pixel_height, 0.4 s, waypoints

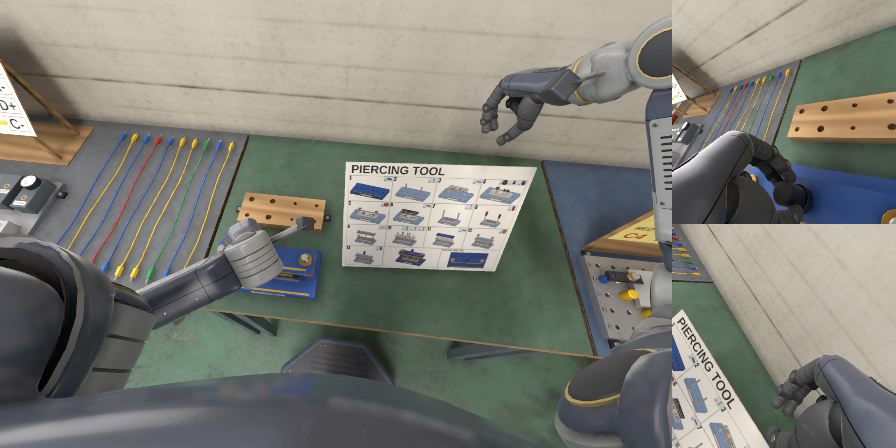R 283 370 381, 0 100 0, -37 0 93, 17, tips 15 31 125, 23 63 125, 6 63 125, -10 40 66, -21 39 60. L -172 607 257, 0 100 0, 56 0 -83, 21, tips 15 -28 124, 24 -64 125, 7 -64 126, -9 -40 66, -21 -39 60. Base. Head 8 62. Camera 764, 0 88 47, 100 0 0

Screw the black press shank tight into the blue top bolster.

R496131394500500500501t500500500i500499500m500500500r500500500l500500500 L259248157500541500483t500490497i499505499m500506498r500500498l501499498
